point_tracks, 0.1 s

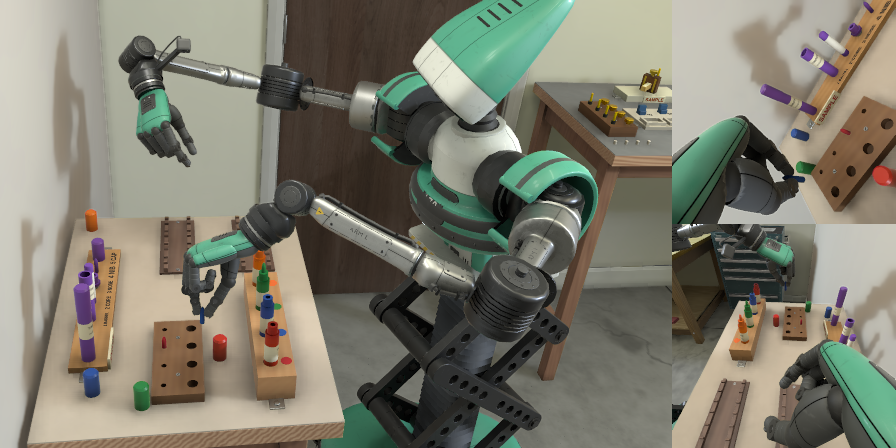R -287 -135 1459, 50 76 41, -7 51 -86, 21, tips 15 22 124, 15 72 126, 7 43 74, -10 40 66, -22 39 60. L -201 126 1135, -21 96 18, 98 20 5, 0, tips 15 -37 124, 16 -55 126, 6 -44 66, -10 -41 59, -21 -41 53. Base. Camera 843, 9 -85 -51
0: (150.2, 102.1, 1.410)
1: (189.6, 149.1, 1.477)
2: (184.7, 158.0, 1.442)
3: (0.015, 0.022, 0.124)
4: (0.015, 0.072, 0.126)
5: (0.007, 0.043, 0.074)
6: (-0.010, 0.040, 0.066)
7: (-0.022, 0.039, 0.060)
10: (216.2, 230.2, 1.113)
11: (208.4, 307.7, 1.136)
12: (195.4, 305.1, 1.135)
13: (0.015, -0.037, 0.124)
14: (0.016, -0.055, 0.126)
15: (0.006, -0.044, 0.066)
16: (-0.010, -0.041, 0.059)
17: (-0.021, -0.041, 0.053)
base: (0.000, 0.000, 0.000)

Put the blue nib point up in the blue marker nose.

0: (150.2, 101.9, 1.410)
1: (189.6, 148.9, 1.477)
2: (184.7, 157.8, 1.442)
4: (0.016, 0.073, 0.125)
6: (-0.010, 0.040, 0.065)
7: (-0.021, 0.039, 0.060)
10: (246.2, 211.6, 1.130)
11: (238.5, 288.4, 1.153)
12: (225.6, 285.9, 1.152)
13: (0.017, -0.047, 0.120)
14: (0.018, -0.045, 0.122)
15: (0.006, -0.045, 0.063)
16: (-0.011, -0.042, 0.057)
17: (-0.021, -0.041, 0.052)
